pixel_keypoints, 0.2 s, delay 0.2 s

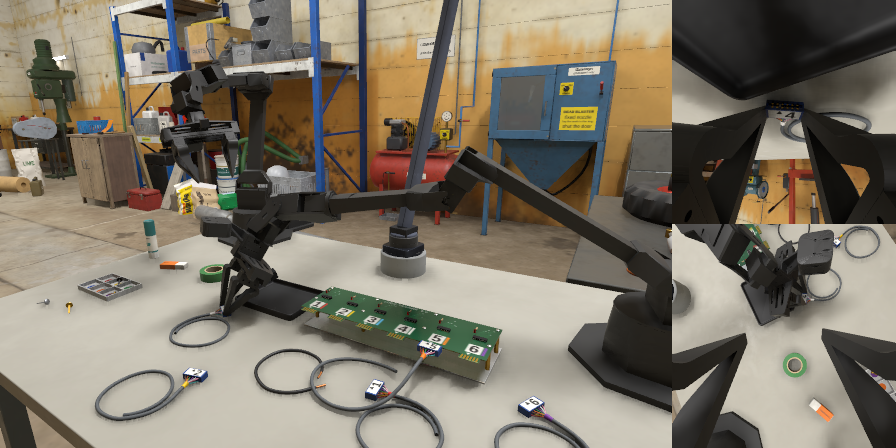R -240 -97 826, 34 93 -15, -83 22 -51, 66. L -201 147 758, -51 86 -1, 42 24 -87, 30. Camera 357, -3 -96 -27

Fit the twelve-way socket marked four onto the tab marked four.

R361345500399421500357431500 L435493464406589461398577448
